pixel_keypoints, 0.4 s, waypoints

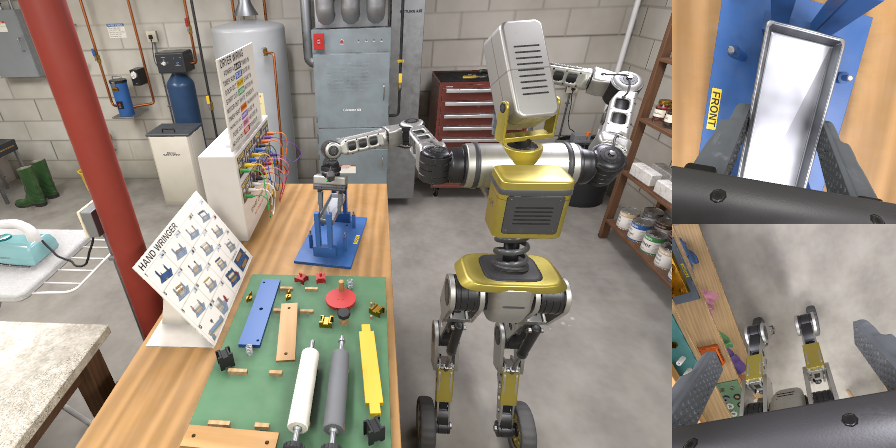R 615 -324 1444, 4 86 50, 100 1 -10, 110. L -21 -50 1449, -2 96 28, -97 -8 21, 55. Base. Camera 833, -4 -86 -50

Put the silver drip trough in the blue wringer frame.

R680308500 L495451522485498520503500522 B499500500
